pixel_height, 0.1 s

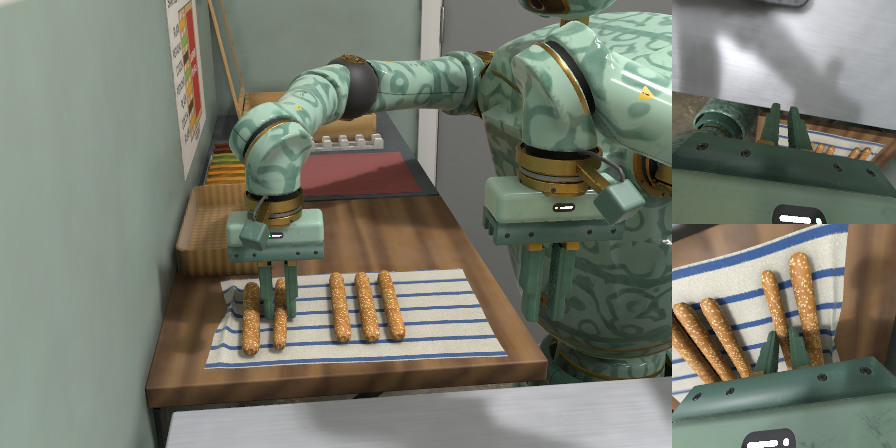R -77 430 757, 0 100 -1, -100 0 -6, 16. L 186 325 568, 0 100 0, -100 0 -6, 12. Base. Camera 448, -1 39 92, 100 2 0

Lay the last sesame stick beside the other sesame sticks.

R279307017500501500511 L542304122 B500500500
